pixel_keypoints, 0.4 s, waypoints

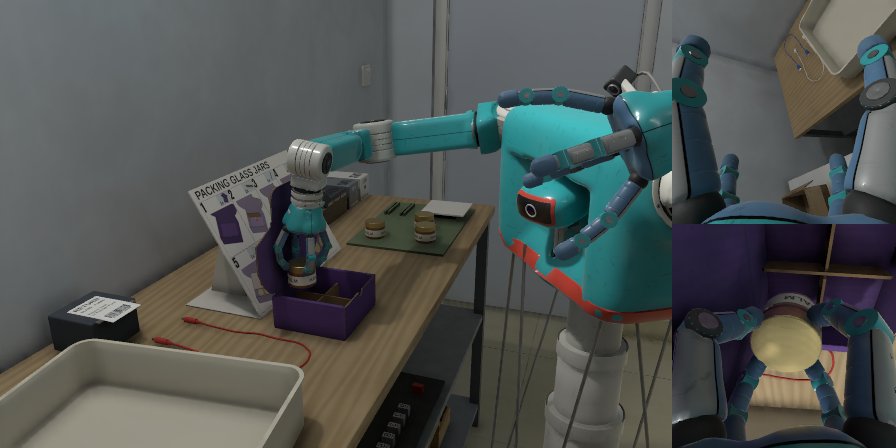R -70 78 1196, -10 93 36, 36 37 -85, 48, tips 0 -30 123, 33 0 123, 0 32 123, -29 0 123. L 183 -46 543, -91 34 24, 26 0 97, 126, tips 0 73 123, 73 0 123, 0 -73 123, -73 0 123. Base. Camera 584, -3 -95 -32

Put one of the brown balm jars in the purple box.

R466505513458578507466596518t500511497i482502494m503482494r516502494 L838349500
